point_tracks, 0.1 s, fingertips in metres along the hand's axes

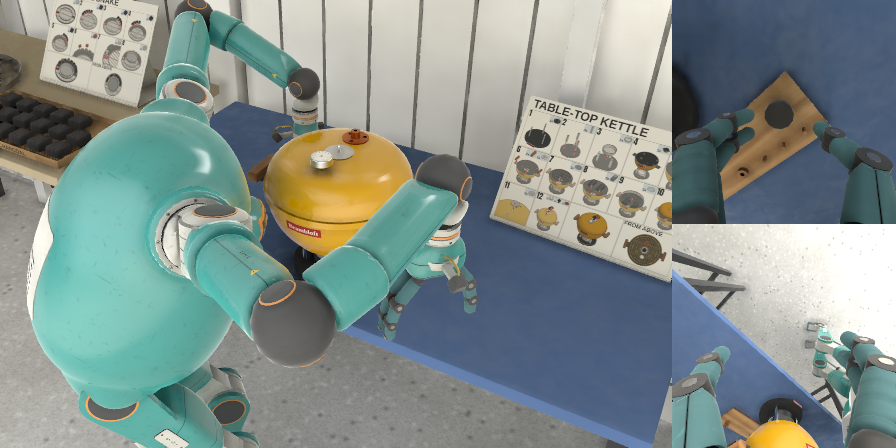R 139 136 1089, -1 82 57, -93 20 -30, 122, tips 0 -70 146, 12 69 146, -12 69 147. L -69 -120 1757, 1 83 56, -26 -54 80, 65, tips 0 42 146, 12 -40 147, -12 -41 147. Base. Camera 987, -1 -82 -57
0: (434.9, 249.8, 1.021)
1: (469.8, 303.1, 1.110)
2: (384.6, 325.4, 1.068)
3 thumb: (0.000, -0.070, 0.146)
4 index: (0.012, 0.069, 0.146)
5 middle: (-0.012, 0.069, 0.147)
10: (304.8, 128.9, 1.689)
11: (302.6, 165.1, 1.791)
12: (310.7, 182.3, 1.723)
13 thumb: (0.000, 0.042, 0.146)
14 index: (0.012, -0.040, 0.147)
15 middle: (-0.012, -0.041, 0.147)
base: (0.000, 0.000, 0.000)

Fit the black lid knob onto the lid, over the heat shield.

0: (434.9, 249.8, 1.021)
1: (469.7, 303.1, 1.110)
2: (384.7, 325.3, 1.068)
3 thumb: (0.000, -0.071, 0.145)
10: (305.1, 130.5, 1.690)
11: (303.2, 167.3, 1.789)
12: (310.6, 183.0, 1.727)
13 thumb: (0.000, 0.037, 0.146)
14 index: (0.012, -0.036, 0.147)
15 middle: (-0.012, -0.037, 0.147)
